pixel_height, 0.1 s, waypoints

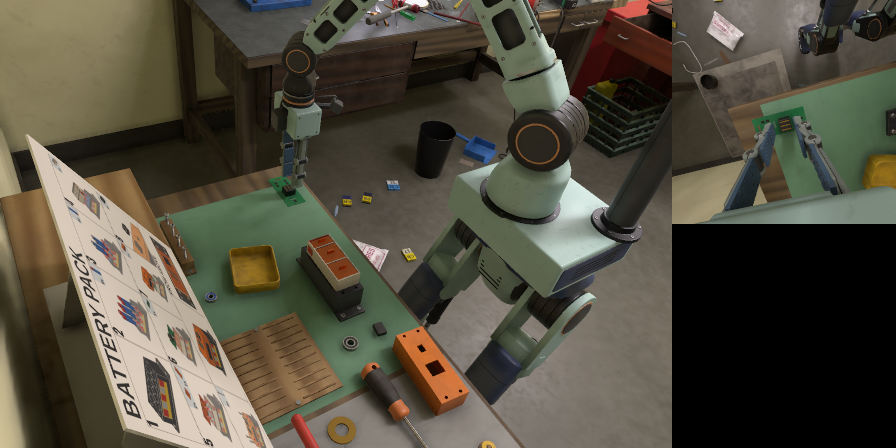R -18 739 973, -1 100 0, 51 1 -86, 34. Base. Camera 795, 7 67 74, 99 -11 0

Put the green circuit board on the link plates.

R289180035501500500500 B500500500
